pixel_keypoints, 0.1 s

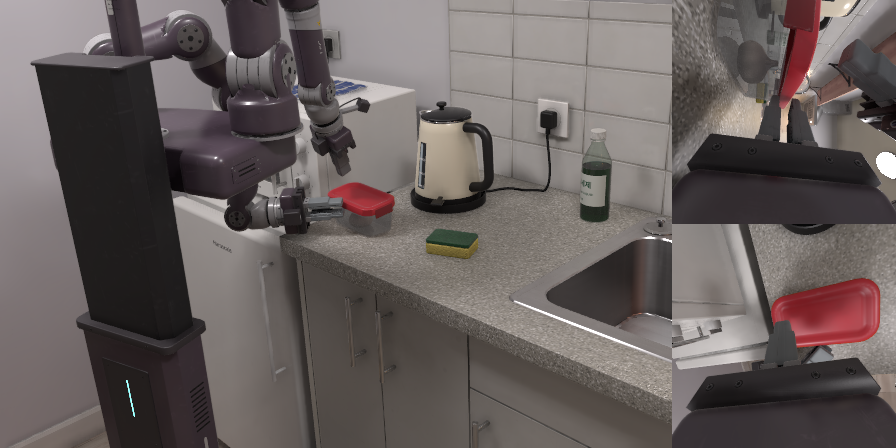R 16 -126 1788, 25 67 70, 59 46 -66, 0. L 4 -36 1753, 98 -7 -18, -14 -90 -42, 15. Camera 696, -8 -92 -38

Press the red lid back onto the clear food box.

R493356500504413500509418500 L449480501500465501502483500
